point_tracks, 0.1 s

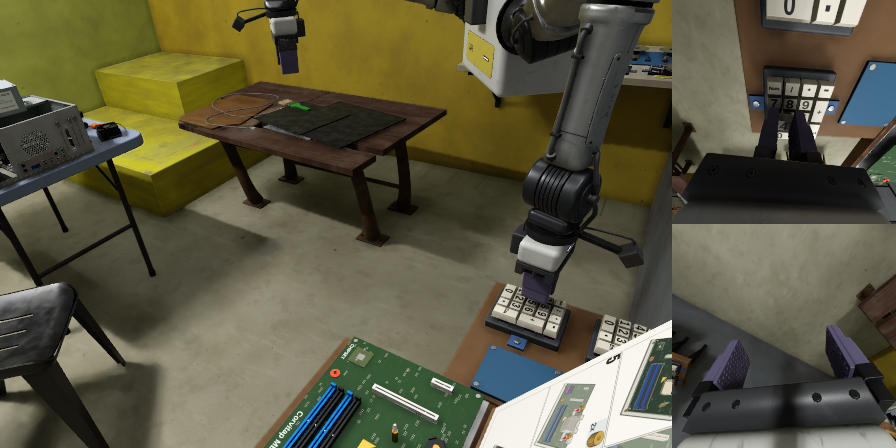R -115 -382 1068, 7 84 53, -20 -51 84, 94. L 311 98 690, 7 84 54, -65 45 -61, 16. Base. Camera 1338, -8 -84 -54
0: (279.8, 6.7, 1.004)
1: (289.2, 67.6, 1.020)
2: (284.1, 57.4, 1.116)
10: (552.3, 221.3, 0.625)
11: (533.2, 293.5, 0.679)
12: (542.0, 280.7, 0.701)
base: (0.000, 0.000, 0.000)

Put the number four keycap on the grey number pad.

0: (279.8, 6.5, 1.004)
1: (289.2, 67.5, 1.020)
2: (284.0, 57.3, 1.116)
10: (550.2, 220.2, 0.637)
11: (533.6, 291.0, 0.691)
12: (539.4, 278.5, 0.713)
